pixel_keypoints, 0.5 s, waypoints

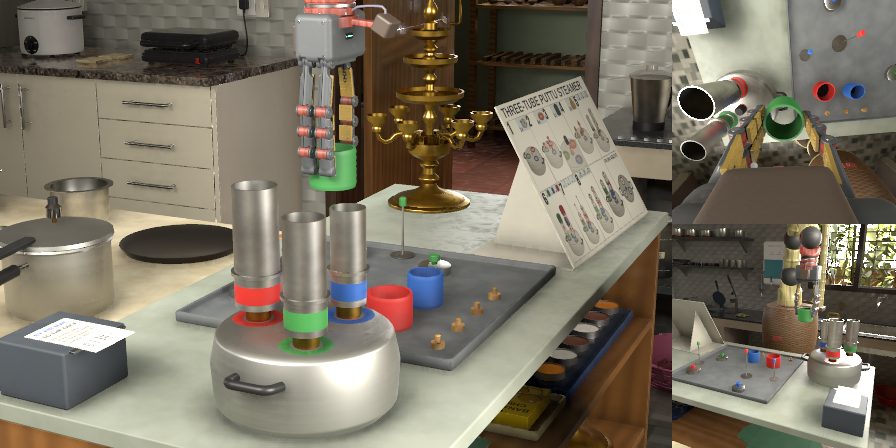R -4 -89 1423, 2 96 27, 51 -24 83, 58. Base. Camera 571, -1 -96 -26

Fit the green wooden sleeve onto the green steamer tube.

R461242354446414355481395359 B500500500
